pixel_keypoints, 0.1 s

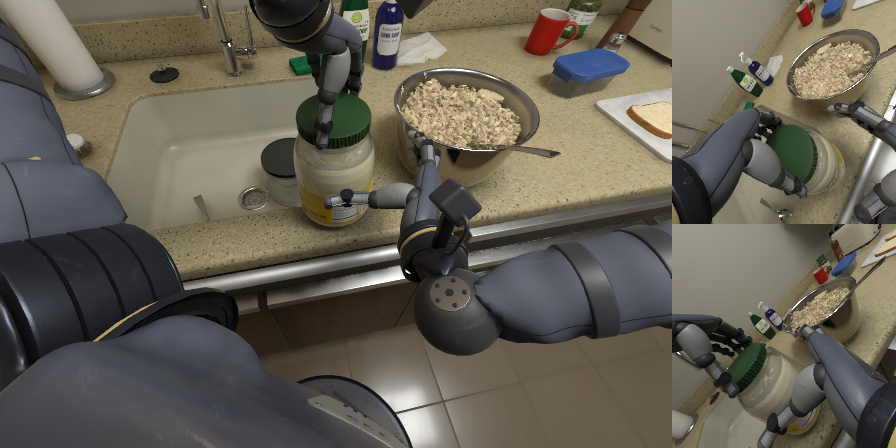R 43 -81 403, -69 -44 58, 71 -58 40, 96, tips 15 -36 106, 21 130 107, 4 130 108, -13 131 105, -30 123 85. L 2 -148 392, 0 57 82, -35 77 -54, 93, tips 16 10 124, 21 -97 125, 4 -98 126, -13 -93 122, -28 -90 109. Camera 1345, 0 -57 -82

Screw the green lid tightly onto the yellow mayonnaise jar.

R609463498500445498557382498t500500500i499500501m500500500r500500500l500501498 L504158460495360476512295465t500455502i499528500m500517499r500505501l500500500
